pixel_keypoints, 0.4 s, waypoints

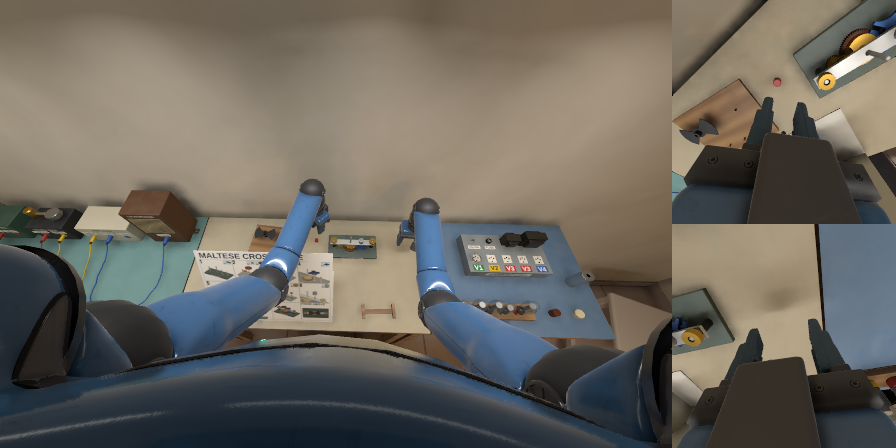R 277 71 950, 0 51 86, 100 7 -4, 60. L -70 12 944, 1 51 86, 67 63 -38, 28. Base. Camera 941, 0 -51 -86

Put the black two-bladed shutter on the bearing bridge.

R579502500 L438475525449506524441496520 B500500500
